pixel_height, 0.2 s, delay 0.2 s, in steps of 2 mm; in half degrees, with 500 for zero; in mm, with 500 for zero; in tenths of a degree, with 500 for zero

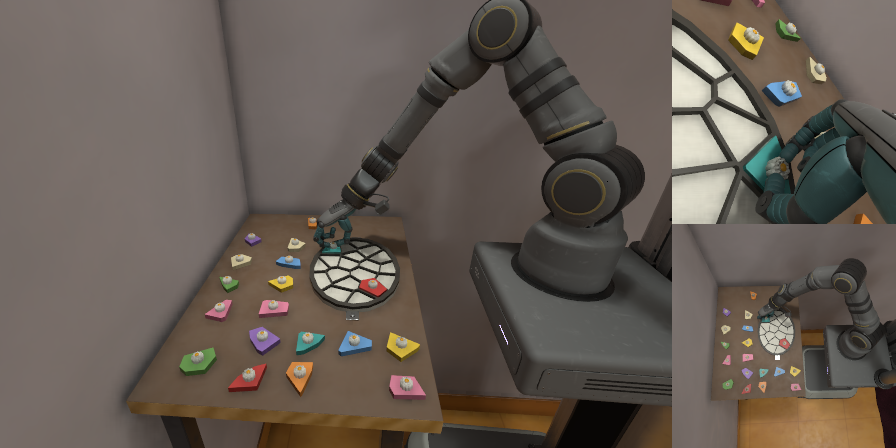R -13 421 684, 0 100 0, -99 0 -13, 6, tips 15 25 90, 15 51 92, 6 37 58. Base. Camera 1289, -1 47 88, 100 1 0

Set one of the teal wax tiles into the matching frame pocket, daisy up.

R331246434500500500503t500498500i500502500m500500500 B500500500
